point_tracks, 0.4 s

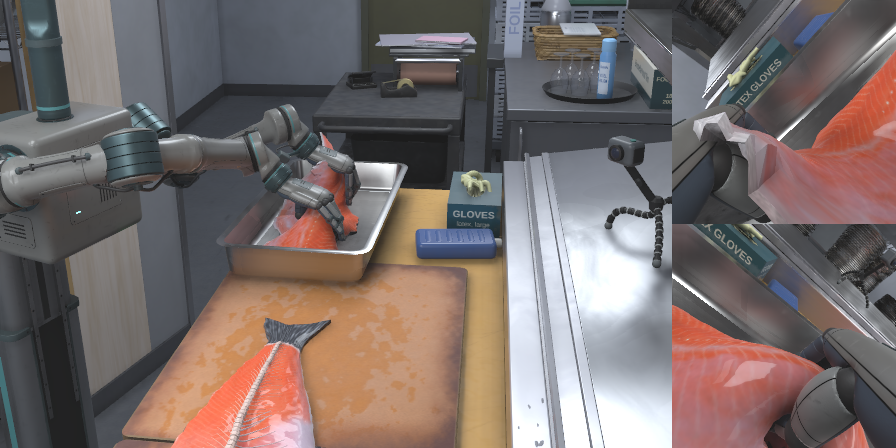R -25 20 1751, 21 92 33, 95 -12 -27, 15, tips 15 36 118, 21 65 123, 5 67 123, -12 93 121, -28 97 101. L 17 -55 1941, 19 88 43, -97 10 22, 5, tips 14 -39 121, 20 -60 122, 4 -58 123, -13 -55 121, -28 -55 107. Camera 1626, -2 -93 -37
0: (309.8, 177.7, 1.711)
1: (314.6, 233.5, 1.756)
2: (330.7, 231.6, 1.746)
3: (0.015, 0.036, 0.118)
4: (0.021, 0.065, 0.123)
5: (0.005, 0.067, 0.123)
6: (-0.012, 0.093, 0.121)
7: (-0.028, 0.097, 0.101)
10: (332.6, 150.5, 1.890)
11: (337.3, 199.6, 1.944)
12: (347.9, 198.5, 1.939)
13: (0.014, -0.039, 0.121)
14: (0.020, -0.060, 0.122)
15: (0.004, -0.058, 0.123)
16: (-0.013, -0.055, 0.121)
17: (-0.028, -0.055, 0.107)

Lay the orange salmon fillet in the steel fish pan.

0: (310.0, 178.0, 1.713)
1: (317.8, 233.4, 1.755)
2: (327.1, 232.3, 1.749)
3: (0.018, 0.055, 0.111)
4: (0.020, 0.047, 0.118)
5: (0.005, 0.059, 0.120)
6: (-0.012, 0.093, 0.120)
7: (-0.028, 0.096, 0.102)
10: (332.4, 152.9, 1.891)
11: (337.7, 201.8, 1.945)
12: (346.3, 200.9, 1.941)
13: (0.019, -0.067, 0.106)
14: (0.020, -0.040, 0.115)
15: (0.004, -0.049, 0.119)
16: (-0.012, -0.052, 0.120)
17: (-0.028, -0.054, 0.107)
